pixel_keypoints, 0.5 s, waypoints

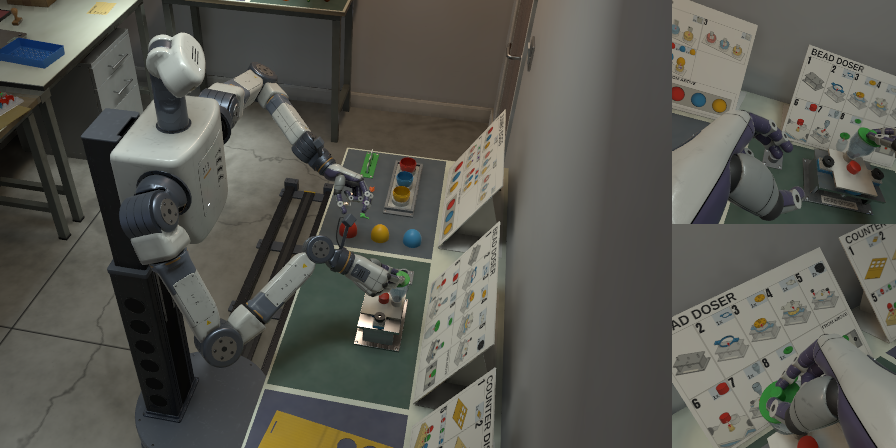R 156 132 1740, 69 15 71, 56 51 -65, 4, tips 17 33 124, 16 58 125, 6 45 63, -10 43 56, -22 42 51. L 50 -43 1905, 13 96 -23, -98 10 -14, 41, tips 15 -19 124, 24 -74 126, 7 -75 125, -10 -40 66, -21 -39 60. Base. Camera 1405, 2 -76 -64

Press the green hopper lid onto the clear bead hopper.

R529569501558575499562580502t499525490i505475488m500500501r500500500l500500500 L512414500508477500527475500t500500500m500500499r500500500l500500500 B500500500
